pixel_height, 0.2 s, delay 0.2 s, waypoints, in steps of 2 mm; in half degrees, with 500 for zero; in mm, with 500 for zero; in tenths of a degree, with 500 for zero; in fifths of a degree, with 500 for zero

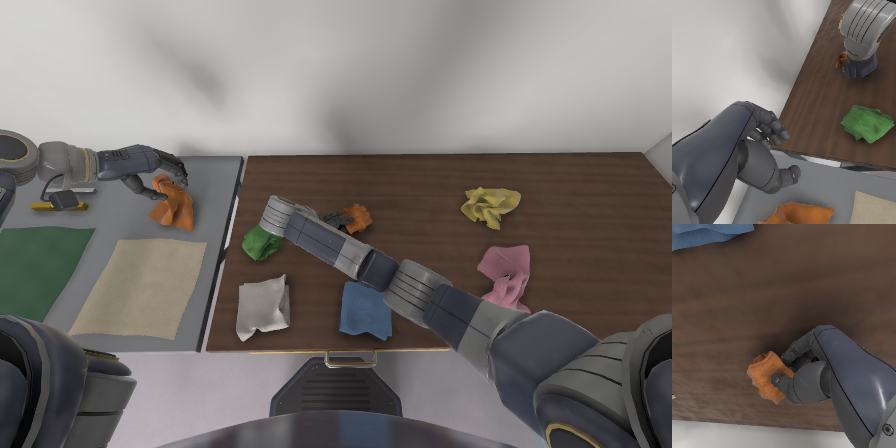R 35 624 408, 78 23 58, -19 97 -14, 2, tips 20 42 123, 20 61 126, 4 57 125, -12 51 122, -27 53 110. L -362 470 392, 19 97 15, -75 24 -61, 36, tips 15 -21 124, 21 -72 125, 4 -72 125, -12 -72 122, -28 -74 109. Base. Head 0 57. Camera 1470, 0 84 54, 100 0 0

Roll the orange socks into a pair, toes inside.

R346221422498500503499t502534480i500474489m501488494r500500500l500500500 L171187500500500500499t500500500i501501500m500500500r500500500l500500500 B499500500
